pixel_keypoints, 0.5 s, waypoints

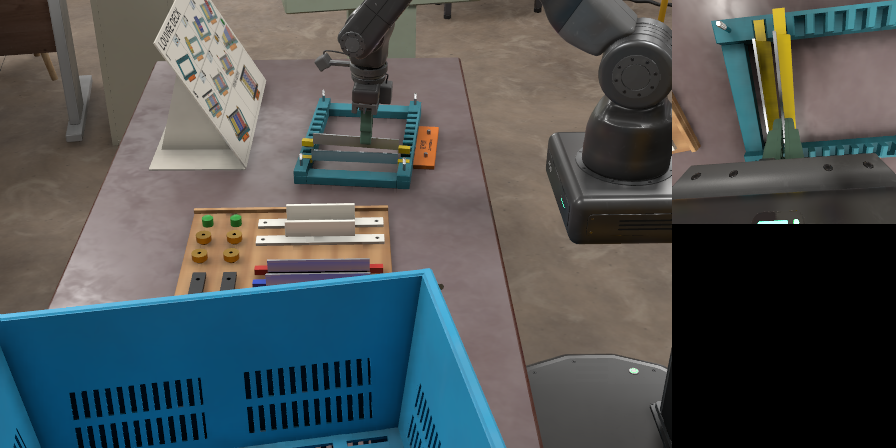R 58 -168 1946, -2 85 53, 14 -52 84, 2. Base. Camera 951, -2 -85 -53

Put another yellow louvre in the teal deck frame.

R532293504529382505530377502 B499500500
